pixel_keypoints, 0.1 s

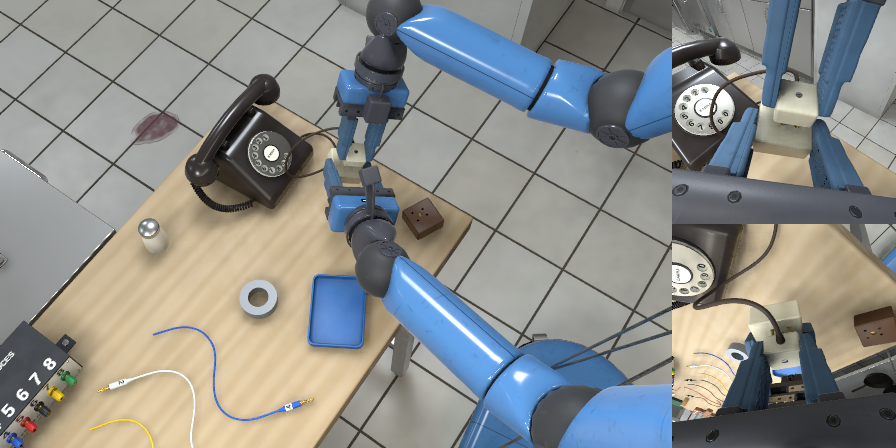R 30 -113 1143, -21 74 64, 96 2 29, 31. L 18 -82 1164, -20 -64 74, 96 2 28, 50. Camera 1104, -3 -44 -90

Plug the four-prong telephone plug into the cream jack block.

R536291507511390511523392503 L528493499530420497493417500
